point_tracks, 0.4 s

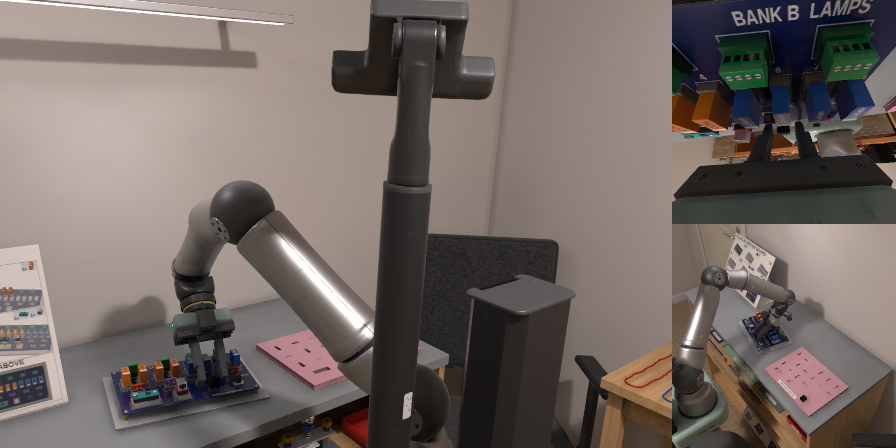R -231 281 1169, 28 86 -43, 89 -7 44, 30. Base. Camera 625, 4 -97 -25
0: (199.7, 314.1, 1.221)
1: (198.5, 375.3, 1.158)
2: (224.9, 370.4, 1.180)
base: (0.000, 0.000, 0.000)

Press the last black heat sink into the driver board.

0: (199.6, 308.8, 1.218)
1: (198.4, 369.9, 1.156)
2: (224.8, 365.2, 1.178)
